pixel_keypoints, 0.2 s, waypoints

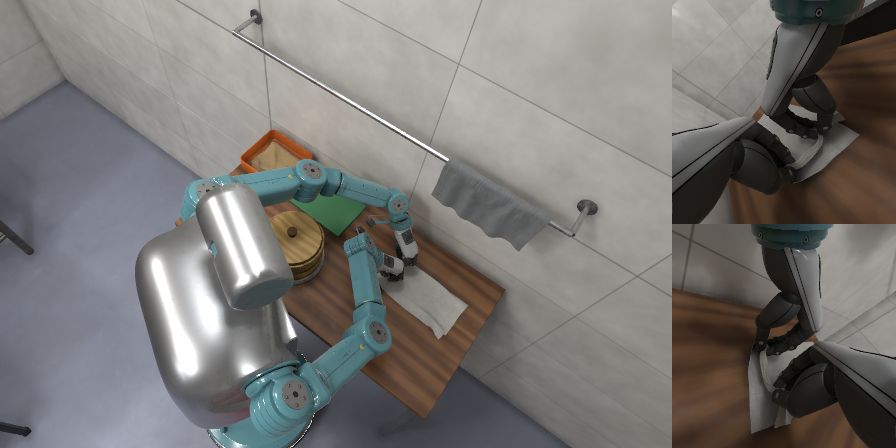R 163 163 1465, -4 51 86, 99 11 -2, 0, tips 16 44 122, 21 57 125, 4 55 123. L 211 113 1490, -5 50 86, -56 -73 39, 0, tips 15 -42 122, 22 -55 124, 4 -55 123. Base. Camera 1372, 6 -50 -87

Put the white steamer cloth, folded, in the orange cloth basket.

R557552505549577505555578505t501512495i499489496m500499500 L571525500t502487495i498509497m500501499 B500500500
